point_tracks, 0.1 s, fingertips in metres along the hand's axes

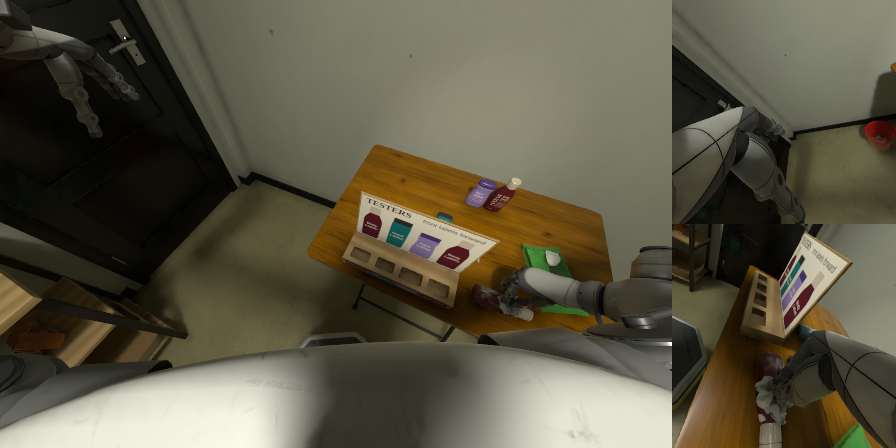R 444 192 575, -1 56 83, -63 -65 43, 0, tips 17 41 135, 25 54 136, 6 52 136, -11 51 132. L -421 -216 425, 0 55 84, 7 83 -55, 104, tips 9 10 133, 25 -112 135, 6 -113 135, -11 -113 131. Base. Camera 637, 0 -55 -84
0: (544.6, 281.7, 0.476)
1: (511.6, 300.9, 0.571)
2: (504.1, 294.7, 0.580)
3 thumb: (0.017, 0.041, 0.135)
4 index: (0.025, 0.054, 0.136)
5 middle: (0.006, 0.052, 0.136)
6 ring: (-0.011, 0.051, 0.132)
10: (44.4, 28.5, 0.324)
11: (96.3, 128.9, 0.391)
12: (127.3, 92.4, 0.458)
13 thumb: (0.009, 0.010, 0.133)
14 index: (0.025, -0.112, 0.135)
15 middle: (0.006, -0.113, 0.135)
16 ring: (-0.011, -0.113, 0.131)
base: (0.000, 0.000, 0.000)

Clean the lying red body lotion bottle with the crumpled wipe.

0: (531.1, 278.2, 0.482)
1: (500.5, 297.8, 0.577)
2: (493.3, 291.8, 0.585)
3 thumb: (0.019, 0.063, 0.127)
4 index: (0.022, 0.042, 0.131)
5 middle: (0.006, 0.046, 0.133)
10: (44.2, 28.6, 0.324)
11: (96.3, 128.9, 0.391)
12: (127.2, 92.4, 0.458)
